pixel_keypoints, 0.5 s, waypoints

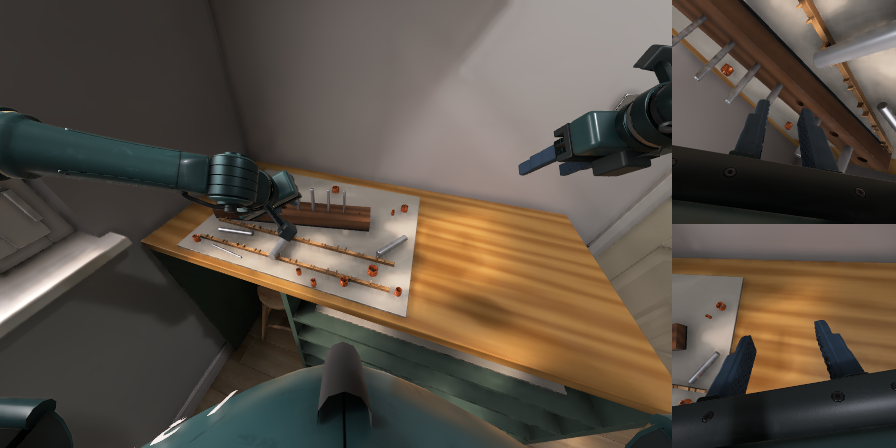R 362 -96 383, 2 14 99, 100 1 -2, 60. L -116 -44 514, 12 7 99, -90 43 8, 30. Base. Head 1 42. Camera 418, 0 -74 -67

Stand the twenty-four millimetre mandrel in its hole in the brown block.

R802356499686414499733415501 L409477432437508437440474454 B500500500
